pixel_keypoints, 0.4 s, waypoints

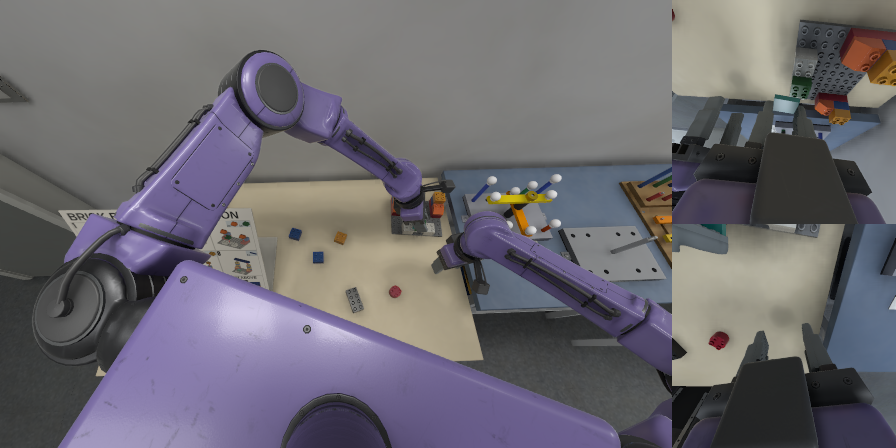R 300 112 697, 0 43 90, 97 -22 10, 50. L 241 -5 724, 47 47 75, 18 -88 44, 31. Base. Head 20 64. Camera 758, 0 -43 -90

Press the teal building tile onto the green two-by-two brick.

R629537500 L578464541587488531588498550 B500500500 E500500
